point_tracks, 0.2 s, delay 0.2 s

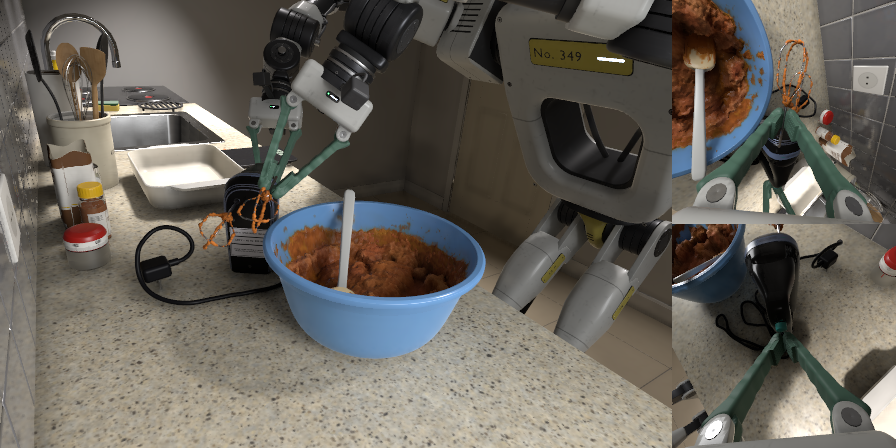R -125 -80 829, -6 96 -27, -100 -6 2, 0. L -85 -52 599, -57 79 21, -82 -54 -20, 2. Camera 381, 5 -91 -41
0: (274.0, 121.6, 0.861)
1: (272.8, 180.0, 0.828)
2: (262.1, 179.4, 0.829)
10: (322.3, 108.4, 0.574)
11: (264.8, 179.5, 0.597)
12: (278.6, 188.5, 0.602)

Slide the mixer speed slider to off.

0: (273.8, 127.2, 0.862)
1: (272.4, 185.8, 0.829)
2: (261.7, 185.2, 0.830)
10: (322.5, 107.9, 0.574)
11: (265.4, 179.4, 0.597)
12: (278.0, 187.7, 0.601)
